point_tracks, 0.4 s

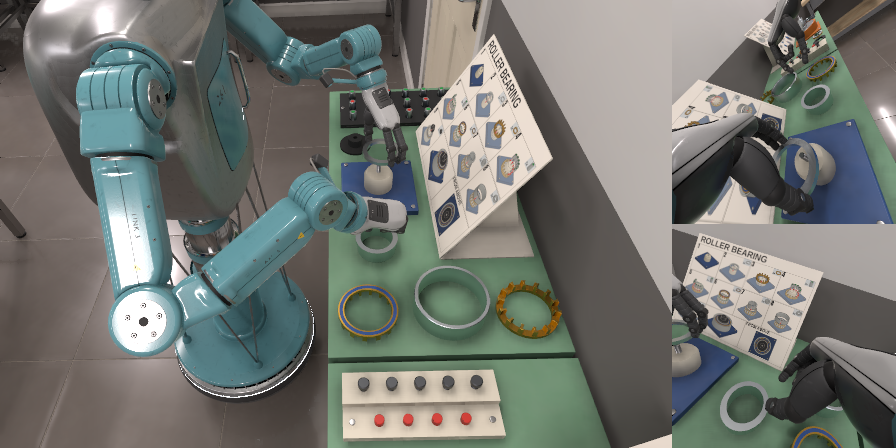R 83 5 882, 3 29 96, 100 -3 -2, 17, tips 15 24 124, 15 69 126, 6 44 75. L 100 -166 1056, 5 66 75, -53 -62 58, 79, tips 15 0 125, 22 -93 126, 4 -94 125. Base. Camera 1637, -4 -66 -75
0: (384.6, 204.8, 0.767)
1: (370.0, 226.0, 0.882)
2: (390.0, 225.5, 0.882)
3: (0.015, 0.024, 0.124)
4: (0.015, 0.069, 0.126)
5: (0.006, 0.044, 0.075)
10: (381.7, 101.5, 0.967)
11: (367.5, 136.4, 1.085)
12: (393.8, 159.8, 1.027)
13: (0.015, 0.000, 0.125)
14: (0.022, -0.093, 0.126)
15: (0.004, -0.094, 0.125)
base: (0.000, 0.000, 0.000)

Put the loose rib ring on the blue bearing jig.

0: (384.6, 204.9, 0.767)
1: (369.9, 226.1, 0.882)
2: (390.1, 225.5, 0.882)
3: (0.015, 0.025, 0.124)
10: (378.5, 117.3, 0.970)
11: (366.5, 152.4, 1.083)
12: (388.6, 172.8, 1.034)
13: (0.016, -0.025, 0.125)
14: (0.021, -0.076, 0.127)
15: (0.004, -0.086, 0.125)
